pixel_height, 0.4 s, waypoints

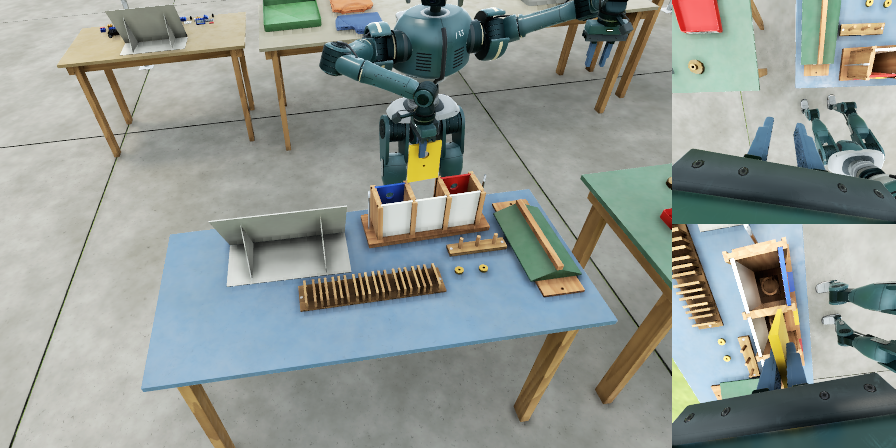R 229 896 1248, 0 100 0, -20 0 98, 9. L 762 674 1368, 1 100 0, -99 1 13, 30. Base. Camera 1203, -4 69 72, 100 5 0

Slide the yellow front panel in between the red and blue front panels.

R420151306500500500491 L594061529 B490533469
